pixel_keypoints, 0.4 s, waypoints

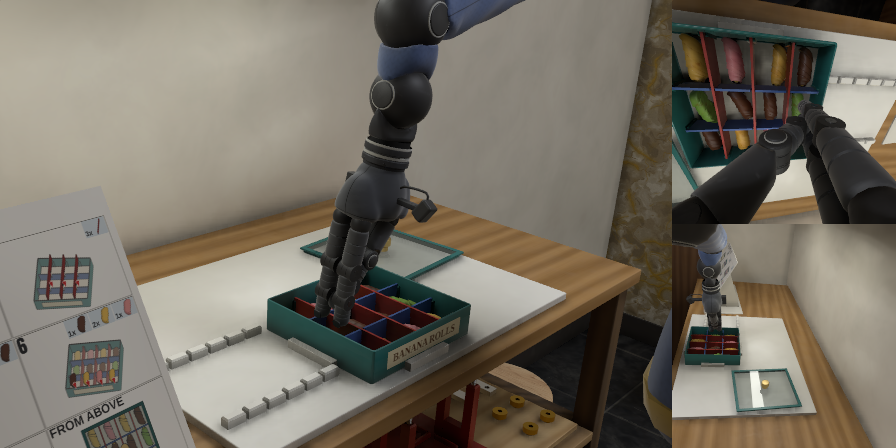R 20 92 1077, -22 94 26, -66 5 -75, 0, tips 0 27 173, 15 29 191, -15 33 192. Base. Camera 533, 5 -94 -34

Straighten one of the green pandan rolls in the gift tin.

R529458498517591493508592493t500515490i500489499m500486498 B500500500
